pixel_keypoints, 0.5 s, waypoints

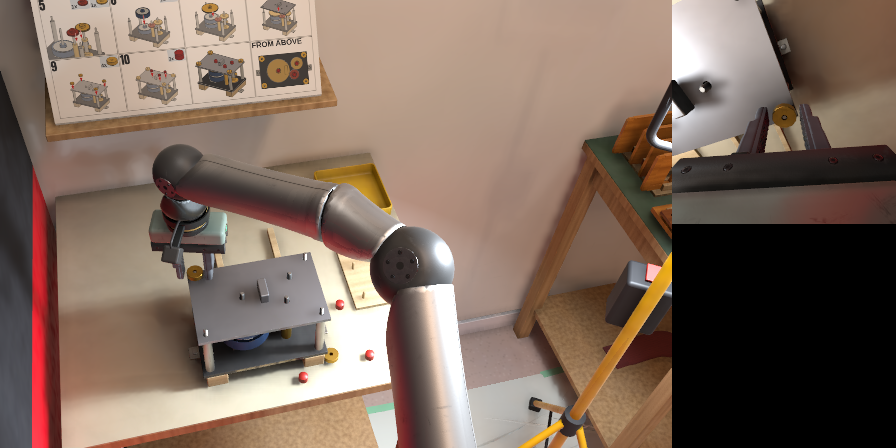R -229 76 1182, -6 66 75, -100 -4 -4, 34. Base. Camera 1100, 6 -66 -74

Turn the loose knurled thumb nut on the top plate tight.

R352495499365567501352570499 B500500500
